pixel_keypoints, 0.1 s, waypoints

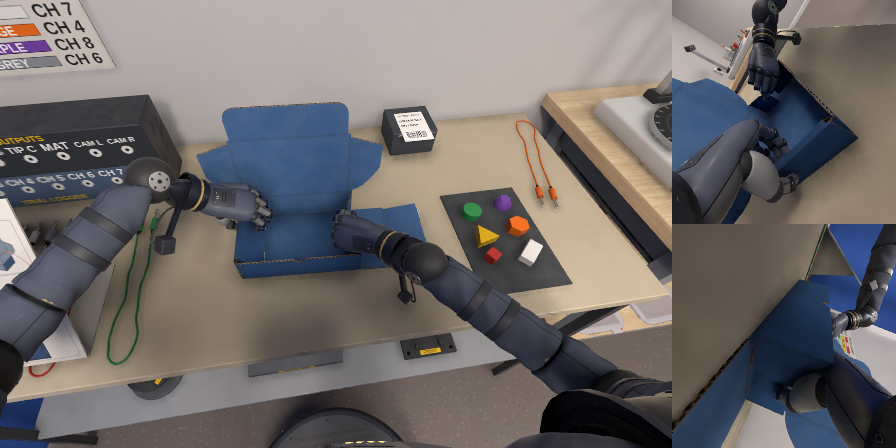R 21 -14 708, -13 -54 83, -99 11 -8, 0, tips 16 39 124, 17 52 125, 6 45 63, -10 43 56, -22 42 51. L -186 4 696, 1 34 94, -100 8 -2, 31, tips 15 -23 124, 21 -66 125, 4 -72 125, -13 -66 122, -27 -68 110. Camera 616, 0 -59 -81

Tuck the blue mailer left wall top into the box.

R519542511513490509504492509t504525489i504478489m500500500r500500500l500500500 L398494511406505518419503518t500488498i499507499m500504499r500503500l500503500
